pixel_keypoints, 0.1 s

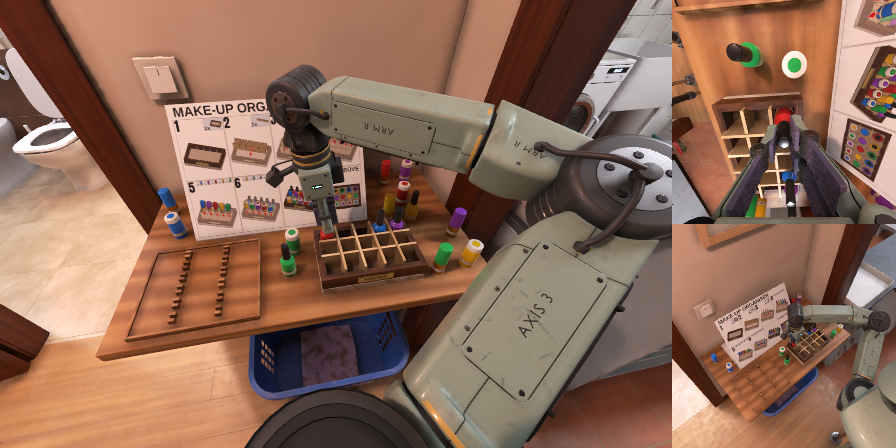R -19 -5 546, 14 70 70, -11 -69 71, 15. Base. Camera 475, 0 -72 -70

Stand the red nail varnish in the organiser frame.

R479424504491503508489490499 B500500500
